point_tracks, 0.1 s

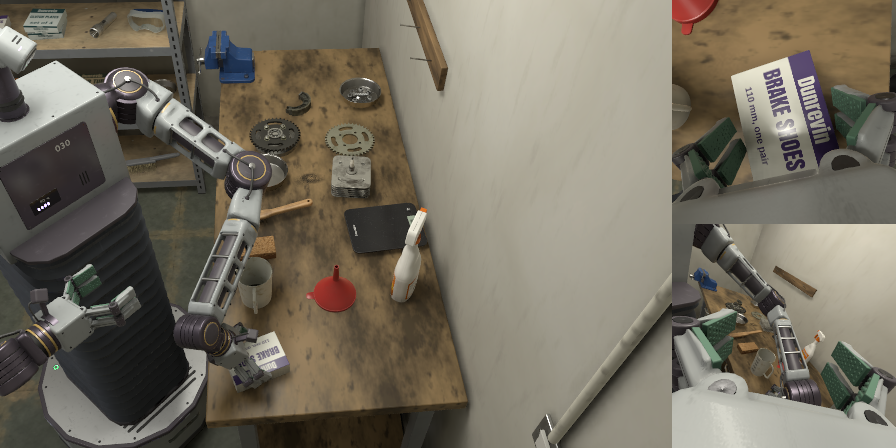R -427 118 1178, 58 -55 60, 81 30 -51, 112. L -198 325 1465, 40 42 81, 43 69 -58, 112. Camera 1362, 4 -66 -75
0: (61.5, 324.0, 1.106)
1: (93.7, 272.2, 1.212)
2: (136.1, 295.9, 1.144)
10: (225.5, 345.0, 1.368)
11: (262.7, 381.1, 1.427)
12: (243.4, 336.0, 1.503)

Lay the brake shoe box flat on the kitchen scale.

0: (61.6, 324.0, 1.106)
1: (93.8, 272.3, 1.212)
2: (136.1, 296.0, 1.144)
10: (229.2, 346.5, 1.380)
11: (266.0, 382.4, 1.438)
12: (246.7, 337.6, 1.515)
